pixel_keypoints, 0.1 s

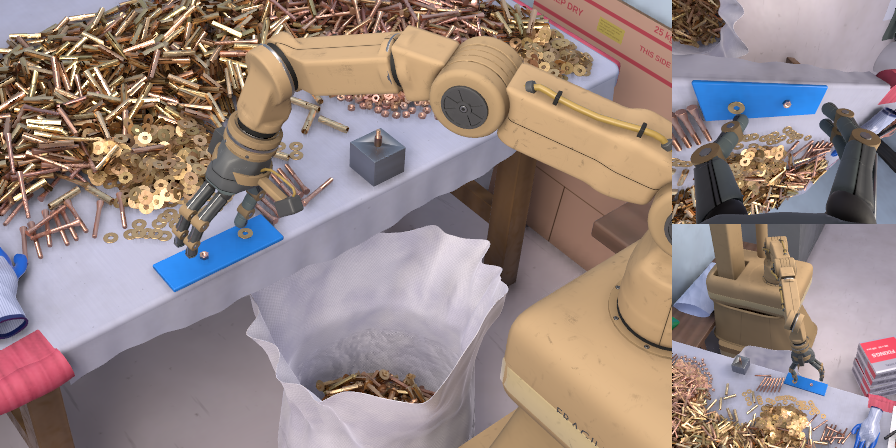R -137 7 1259, -35 73 59, -61 30 -73, 75, tips 0 -45 123, 10 44 124, -10 44 124. Camera 905, 1 -73 -68

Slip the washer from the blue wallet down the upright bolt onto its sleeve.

R412396505409496506350534503t500500500i500500500m500500500
